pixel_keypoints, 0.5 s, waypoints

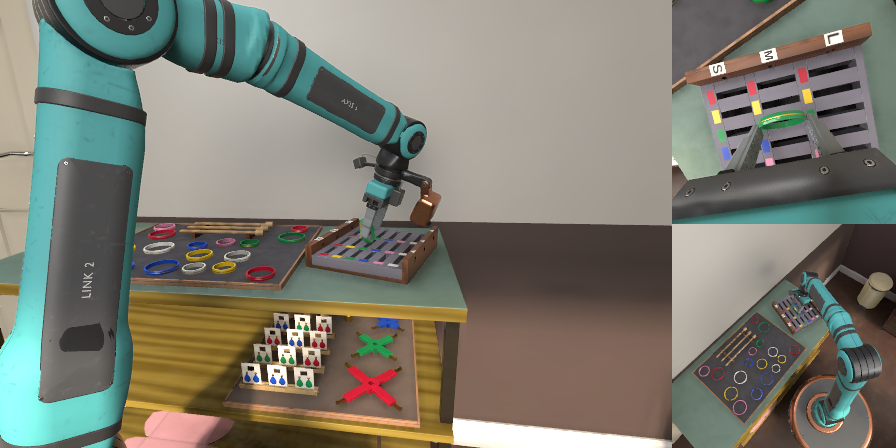R 83 10 875, -25 88 40, 46 -25 85, 61. Camera 314, -3 -96 -27

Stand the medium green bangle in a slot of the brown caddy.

R547440504526515507538503500
